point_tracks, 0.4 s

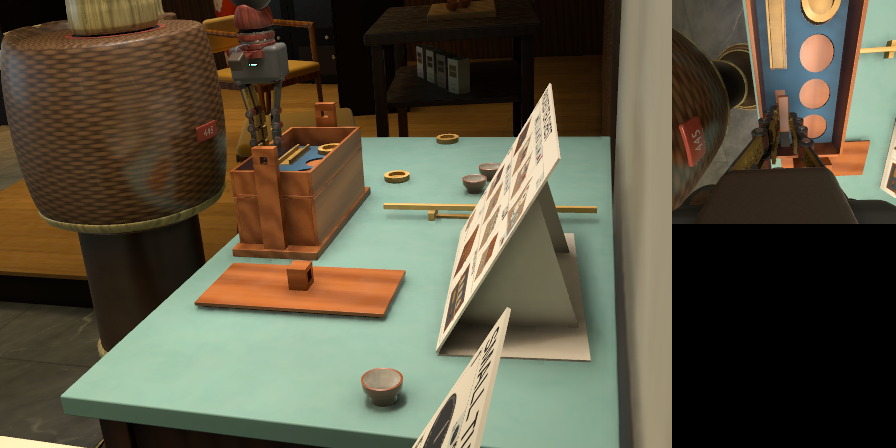R -121 -142 1415, 8 93 35, 95 3 -31, 15. Base. Camera 1313, -9 -93 -35
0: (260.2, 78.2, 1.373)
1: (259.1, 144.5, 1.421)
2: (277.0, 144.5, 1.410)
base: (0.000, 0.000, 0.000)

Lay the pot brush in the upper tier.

0: (259.0, 96.1, 1.387)
1: (259.9, 161.3, 1.433)
2: (274.4, 161.3, 1.424)
